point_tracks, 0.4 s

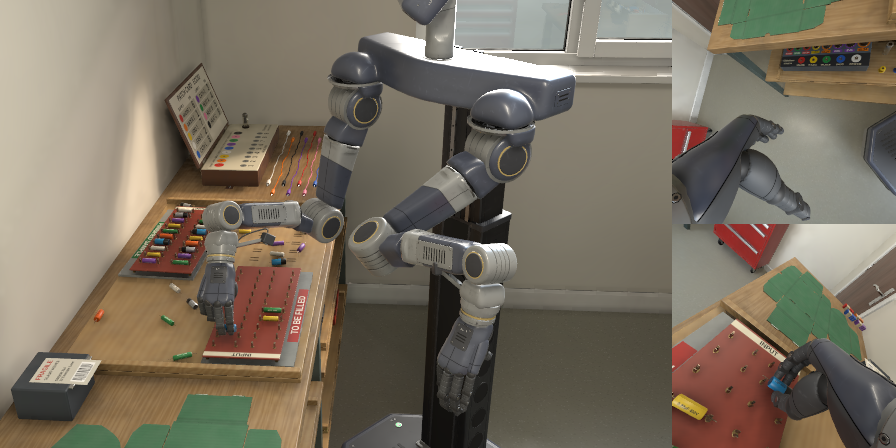R -234 221 1583, 1 90 45, -3 45 -89, 13, tips 15 32 124, 24 60 125, 7 60 125, -10 41 59, -22 41 53. L 233 276 1307, 33 69 65, 68 -65 34, 96, tips 15 12 123, 21 -106 124, 4 -106 125, -13 -107 122, -28 -104 102. Base. Camera 965, -1 -90 -44
0: (222.7, 277.2, 1.530)
1: (228.2, 320.6, 1.598)
2: (225.7, 329.3, 1.569)
3: (0.015, 0.032, 0.124)
4: (0.024, 0.060, 0.125)
5: (0.007, 0.060, 0.125)
6: (-0.010, 0.041, 0.059)
7: (-0.022, 0.041, 0.053)
10: (450.0, 337.9, 1.229)
11: (485.4, 354.2, 1.326)
12: (444.9, 400.8, 1.287)
13: (0.015, 0.012, 0.123)
14: (0.021, -0.106, 0.124)
15: (0.004, -0.106, 0.125)
16: (-0.013, -0.107, 0.122)
17: (-0.028, -0.104, 0.102)
base: (0.000, 0.000, 0.000)

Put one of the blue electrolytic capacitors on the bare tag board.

0: (223.5, 282.4, 1.536)
1: (228.5, 327.1, 1.598)
2: (227.0, 332.4, 1.581)
3: (0.016, 0.037, 0.123)
4: (0.023, 0.057, 0.124)
5: (0.006, 0.057, 0.124)
6: (-0.010, 0.041, 0.060)
7: (-0.021, 0.041, 0.054)
10: (449.9, 337.9, 1.229)
11: (485.3, 354.3, 1.326)
12: (444.7, 400.8, 1.287)
